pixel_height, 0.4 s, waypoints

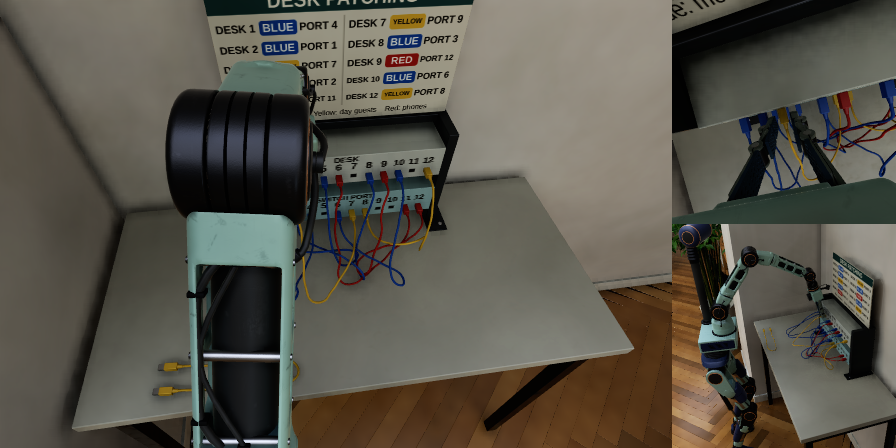R -82 599 616, -4 96 28, 99 0 14, 24. Base. Camera 820, 1 77 64, 100 -2 0

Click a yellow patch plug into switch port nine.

R291178237500498500500 B500500500
